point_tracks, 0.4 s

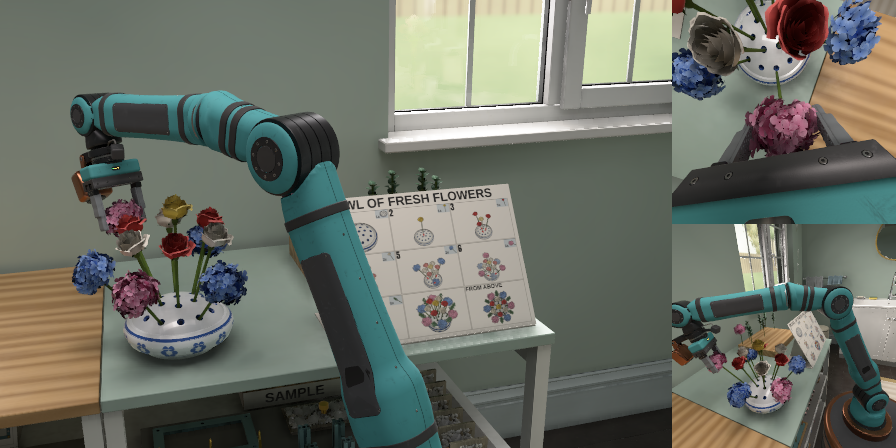R -437 -6 1512, 23 97 5, -70 20 -69, 76. Base. Camera 1423, -1 -95 -30
0: (107.9, 162.9, 1.506)
1: (142.5, 215.6, 1.545)
2: (100.6, 224.7, 1.479)
base: (0.000, 0.000, 0.000)

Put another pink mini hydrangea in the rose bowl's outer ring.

0: (111.1, 166.1, 1.506)
1: (144.6, 219.2, 1.543)
2: (103.8, 227.7, 1.479)
